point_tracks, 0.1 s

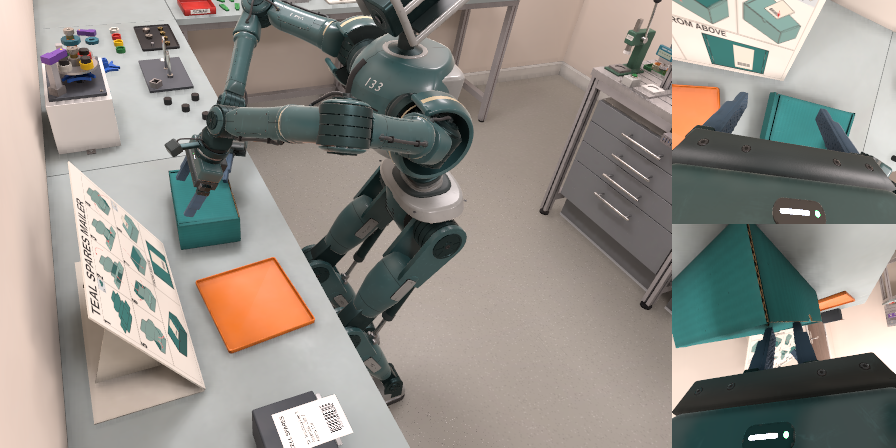R -294 -119 1402, -9 93 -36, 100 10 0, 26. L -323 -66 1210, -53 64 56, -32 -76 57, 96. Base. Camera 915, 8 -76 -64
0: (224.9, 133.6, 1.445)
1: (208.1, 174.7, 1.402)
2: (226.3, 176.4, 1.402)
10: (207.4, 152.8, 1.142)
11: (180.9, 173.1, 1.243)
12: (189.8, 212.3, 1.177)
base: (0.000, 0.000, 0.000)

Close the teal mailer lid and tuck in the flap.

0: (224.8, 134.0, 1.446)
1: (208.1, 175.2, 1.404)
2: (226.3, 176.9, 1.404)
10: (227.7, 165.9, 1.111)
11: (197.0, 186.2, 1.201)
12: (205.9, 217.0, 1.165)
